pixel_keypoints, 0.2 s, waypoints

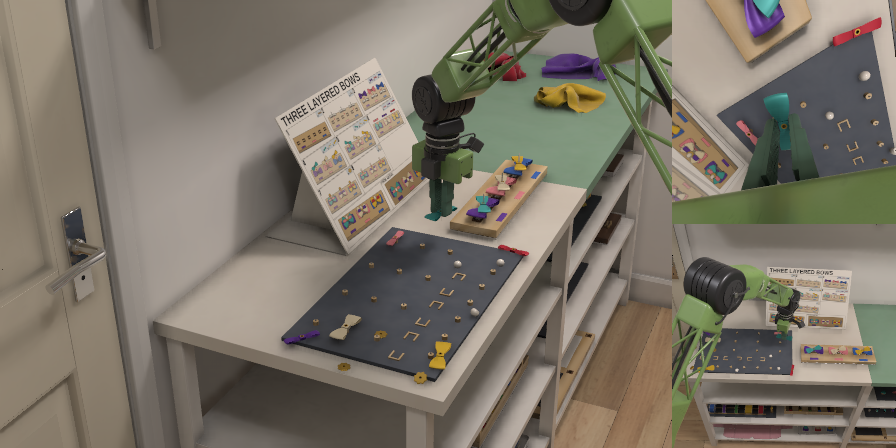R 203 -17 1872, 3 89 45, 73 28 -62, 14. Base. Camera 910, -3 -89 -45

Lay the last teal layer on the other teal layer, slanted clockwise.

R636372526630454523638458527 B500500500
